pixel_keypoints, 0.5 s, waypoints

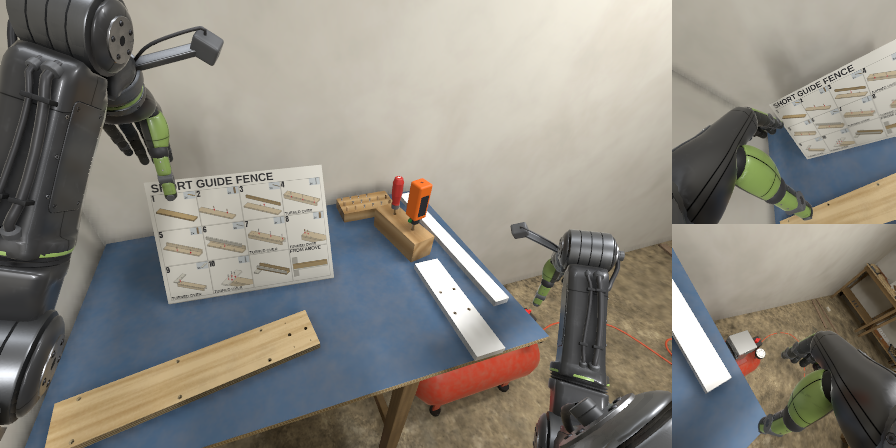R 463 139 696, 0 77 64, 68 -47 56, 83, tips 15 -3 124, 21 94 127, 4 96 125, -12 97 122, -27 96 107. L -248 -76 459, 0 78 63, 45 56 -69, 96, tips 15 12 123, 21 -106 124, 4 -106 125, -13 -107 122, -28 -104 102. Base. Camera 1450, 0 -78 -63

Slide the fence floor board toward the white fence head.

R731532495698612496713571496t500499500i500504498m500500501r500500500l500501500 L292293496329451497324398497 B480457473
